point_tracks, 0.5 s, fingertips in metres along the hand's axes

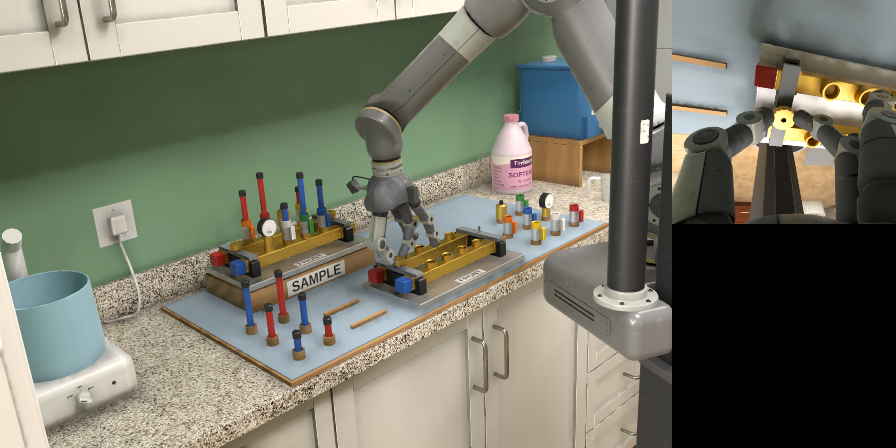R 124 60 1457, 13 92 36, 65 -36 67, 21, tips 0 -23 175, 30 101 174, 0 21 177, -30 94 176. Camera 1502, -9 -95 -31
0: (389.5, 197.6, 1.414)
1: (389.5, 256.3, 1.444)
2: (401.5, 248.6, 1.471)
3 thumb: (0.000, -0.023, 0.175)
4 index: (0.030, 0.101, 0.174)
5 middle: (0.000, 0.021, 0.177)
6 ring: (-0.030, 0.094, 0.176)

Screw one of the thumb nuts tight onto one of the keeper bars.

0: (389.8, 196.6, 1.418)
1: (390.2, 253.1, 1.457)
2: (402.9, 251.8, 1.453)
3 thumb: (0.000, -0.012, 0.171)
4 index: (0.030, 0.107, 0.170)
5 middle: (0.000, 0.002, 0.170)
6 ring: (-0.030, 0.094, 0.177)
